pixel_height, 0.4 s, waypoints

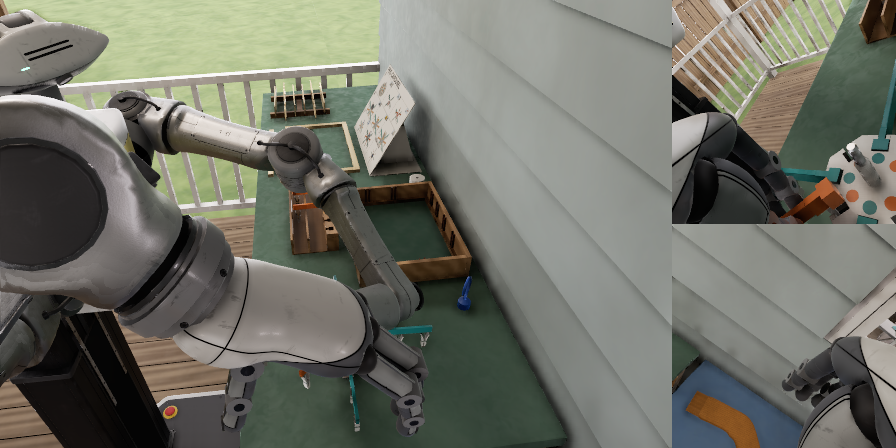R -27 305 196, 0 100 0, 100 0 10, 104, tips 9 -10 133, 25 112 135, 7 113 135, -11 113 131. L -59 735 583, -6 100 4, 78 7 -62, 1, tips 17 -40 134, 26 -58 136, 7 -58 135, -11 -47 60. Base. Camera 852, -2 59 80, 100 4 0

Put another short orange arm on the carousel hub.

R315396546500500500500 L319349113499504502499t499487495i498507497m500505497r500501500 B500500500
